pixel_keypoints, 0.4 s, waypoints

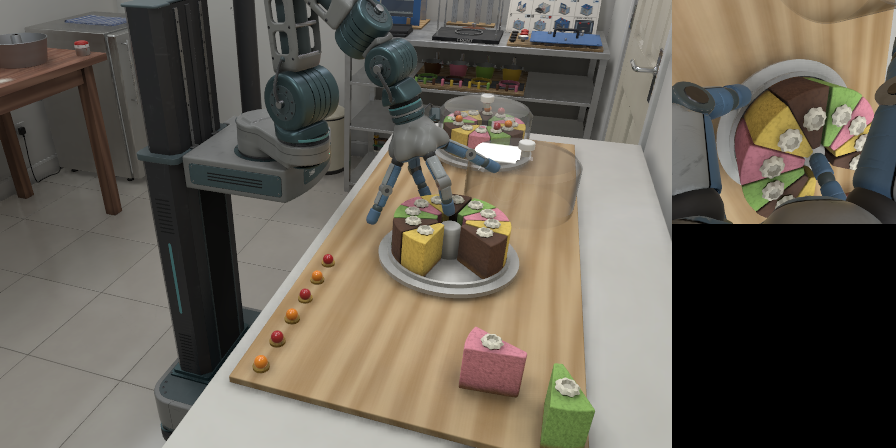R 185 -45 1059, 35 89 30, 19 25 -95, 95, tips 0 -57 158, 124 0 138, 0 57 157, -124 0 138. Base. Camera 574, 0 -87 -49

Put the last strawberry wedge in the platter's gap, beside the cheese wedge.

R577321484582407486604425492t500502500i499500501m500497500r501500501 B500500500
